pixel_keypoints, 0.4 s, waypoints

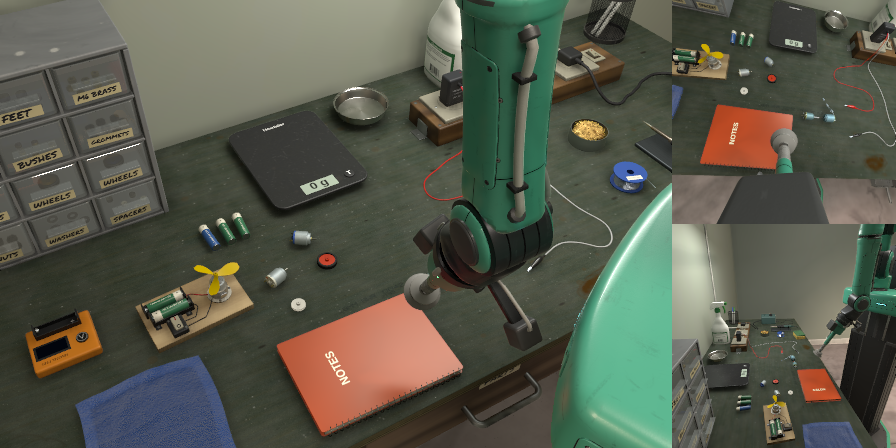R 103 81 810, -11 29 95, 79 -55 26, 40. Camera 747, -1 -71 -71

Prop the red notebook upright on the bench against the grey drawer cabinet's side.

R538675501505751483536695496
